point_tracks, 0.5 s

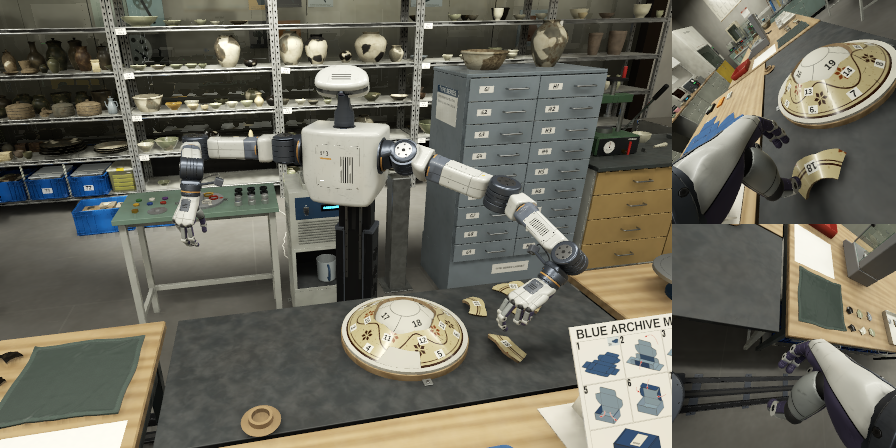R -448 39 1518, 12 73 68, -30 68 -67, 49, tips 15 15 124, 24 79 125, 6 79 125, -10 40 66, -22 39 59. L 476 265 1242, -9 90 42, 93 -7 36, 53, tips 15 -13 124, 24 -81 125, 7 -81 125, -10 -40 66, -21 -39 59. Base. Camera 849, -2 -92 -40
0: (185.6, 207.5, 1.437)
1: (203.2, 227.8, 1.541)
2: (192.7, 242.4, 1.495)
3: (0.015, 0.015, 0.124)
4: (0.024, 0.079, 0.125)
5: (0.006, 0.079, 0.125)
6: (-0.010, 0.040, 0.066)
7: (-0.022, 0.039, 0.059)
10: (524.7, 283.7, 1.192)
11: (523.5, 319.9, 1.255)
12: (501.9, 323.8, 1.229)
13: (0.015, -0.013, 0.124)
14: (0.024, -0.081, 0.125)
15: (0.007, -0.081, 0.125)
16: (-0.010, -0.040, 0.066)
17: (-0.021, -0.039, 0.059)
base: (0.000, 0.000, 0.000)

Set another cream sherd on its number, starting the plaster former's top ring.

0: (185.5, 207.5, 1.437)
1: (203.2, 227.8, 1.541)
2: (192.7, 242.4, 1.495)
6: (-0.010, 0.040, 0.065)
7: (-0.022, 0.040, 0.059)
10: (522.7, 288.3, 1.203)
11: (521.9, 323.9, 1.266)
12: (499.8, 328.0, 1.239)
13: (0.015, -0.012, 0.124)
14: (0.024, -0.082, 0.125)
15: (0.007, -0.082, 0.125)
